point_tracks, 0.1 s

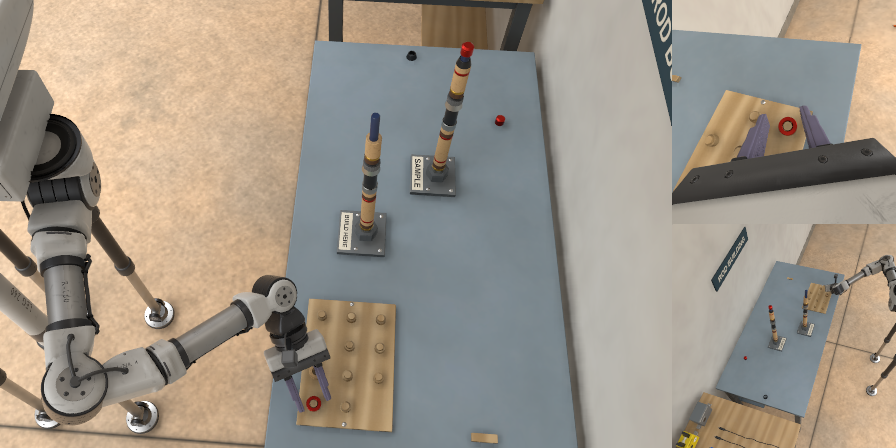R -44 332 1206, 30 92 26, -92 35 -19, 44. Base. Camera 1267, 0 -49 -87
0: (291.8, 342.9, 1.175)
1: (327.3, 391.0, 1.212)
2: (296.4, 404.6, 1.200)
base: (0.000, 0.000, 0.000)

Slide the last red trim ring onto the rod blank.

0: (291.9, 344.0, 1.180)
1: (327.4, 391.8, 1.217)
2: (296.6, 405.4, 1.205)
